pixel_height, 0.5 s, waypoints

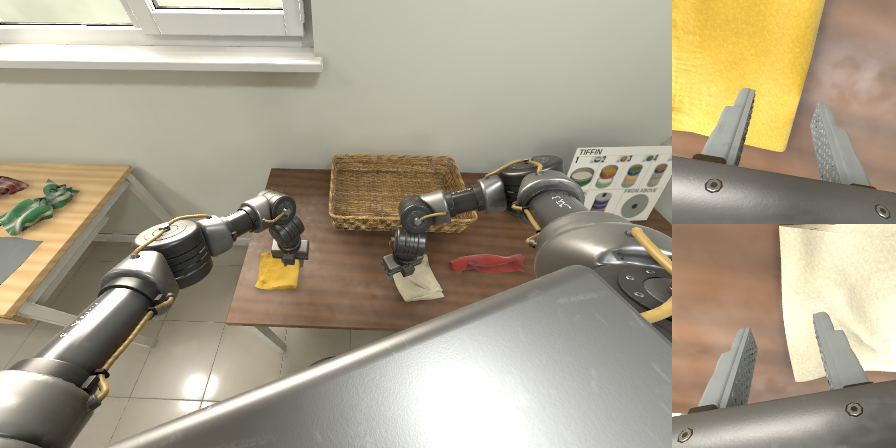R 203 722 324, 6 100 2, 94 -6 34, 44. L -146 725 365, -6 100 2, 100 6 -2, 44. Base. Camera 786, 0 81 59, 100 0 0

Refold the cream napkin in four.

R398273056500511499500 L295262057498501501500 B500500500
